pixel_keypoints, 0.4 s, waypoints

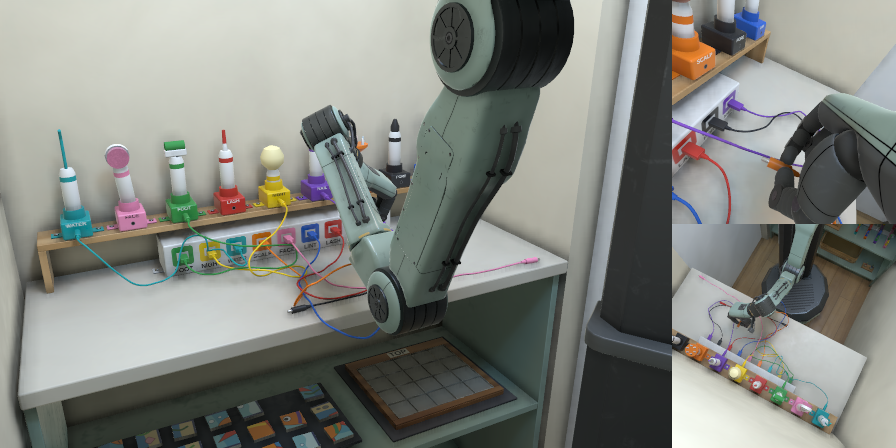R 52 -2 1233, -14 83 55, 90 -12 41, 0, tips 22 44 128, 25 67 130, 8 54 76, -14 52 67. Base. Camera 533, -2 -94 -35

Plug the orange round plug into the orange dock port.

R546386552530460546540459548t503519489i504481487m500500500r500500500 B500500500
